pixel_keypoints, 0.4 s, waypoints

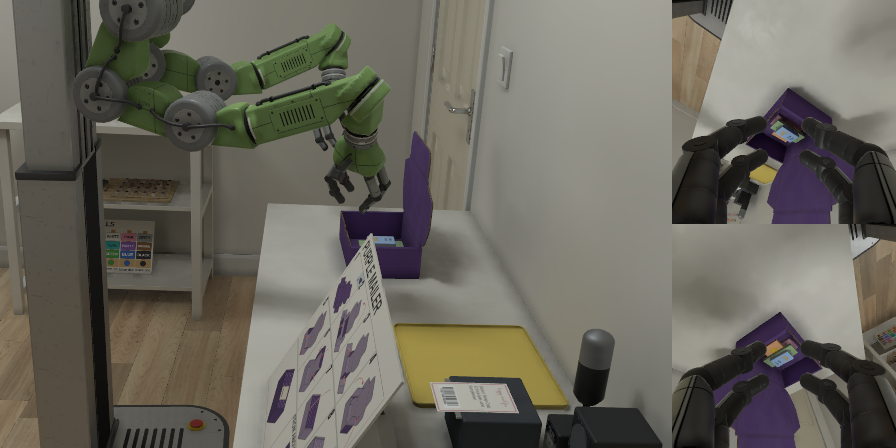R 40 -53 1540, -3 67 75, -87 -39 32, 32, tips 19 -24 147, 18 24 147, -18 24 147, -18 -23 147. L 4 -191 1908, 6 99 -13, 77 4 63, 32, tips 18 24 147, 18 -24 147, -18 -24 147, -18 24 147. Base. Camera 689, 5 -94 -34

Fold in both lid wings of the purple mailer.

R585405502589462515560454505t500500500i500501500m500501500r500500500 L546315513559384498535381507t500500500i500500500m500500500r500500500 B500500500
